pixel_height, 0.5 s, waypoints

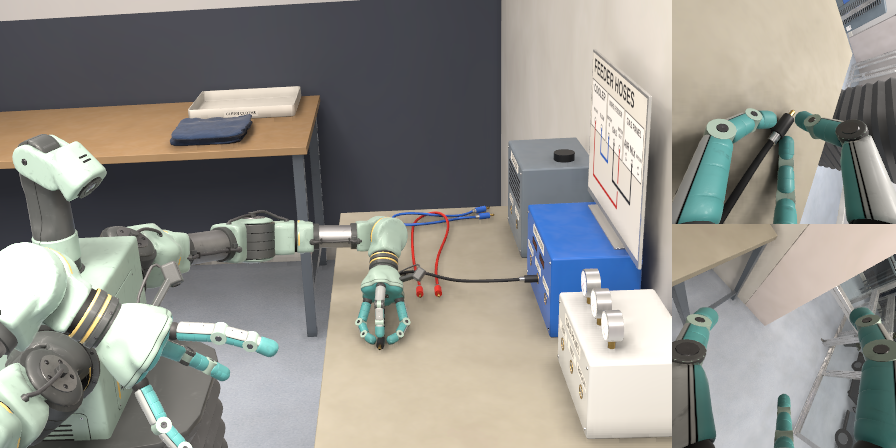R -155 529 872, 78 62 4, 23 -23 -95, 142, tips 0 -82 147, 71 41 147, -71 41 147. L 34 863 1599, -10 57 -81, -8 -82 -57, 24, tips 0 22 147, 18 -7 145, -18 -7 145. Base. Camera 880, -2 36 93, 100 6 0

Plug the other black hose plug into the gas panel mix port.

R226391350 L380337012500500500488t500491500i494500501m506500502 B500499500
